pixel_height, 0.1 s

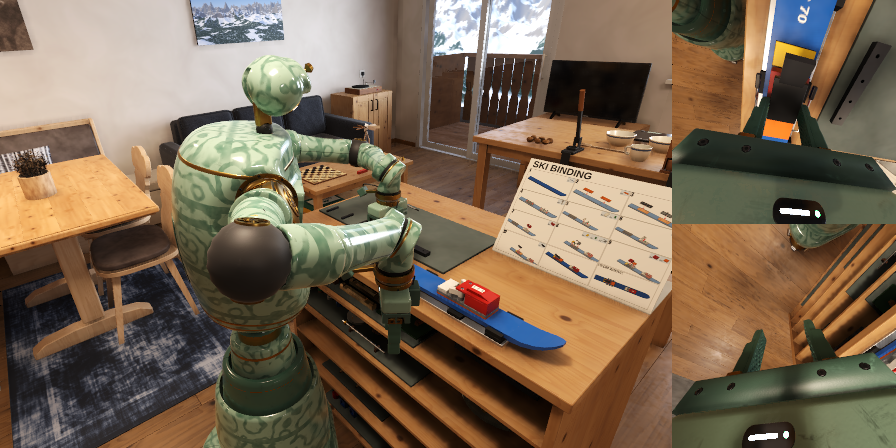R 83 524 591, 0 100 0, 3 0 100, 54. L 123 562 1029, -1 100 0, 78 0 62, 39. Base. Camera 653, -2 44 90, 100 4 0

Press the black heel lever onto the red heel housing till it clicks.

L386241087500500500490 B500500500
